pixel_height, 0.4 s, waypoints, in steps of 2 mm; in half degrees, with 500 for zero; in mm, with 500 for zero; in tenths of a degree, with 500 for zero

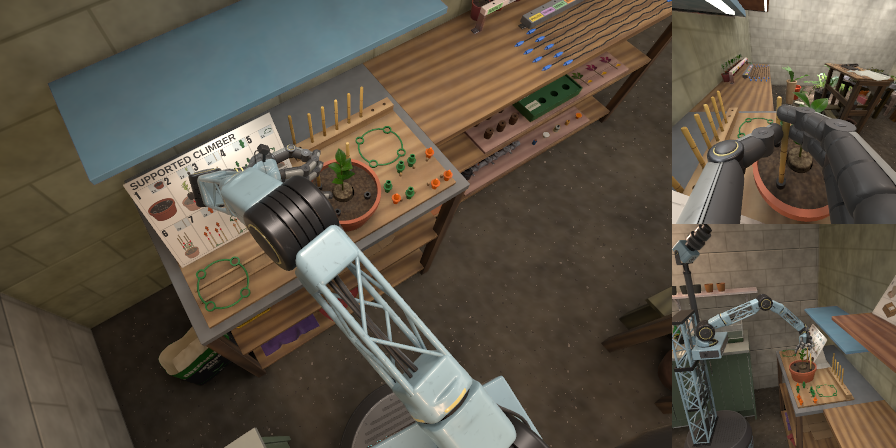R -94 972 652, 90 21 39, 40 -2 -91, 4, tips 0 -12 176, 30 -1 174, 0 15 179, -30 94 176. Base. Camera 2051, -3 90 43, 100 3 0

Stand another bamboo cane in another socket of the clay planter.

R313166527500500500496t500510496i500501500m500479491r500500500 B500500500
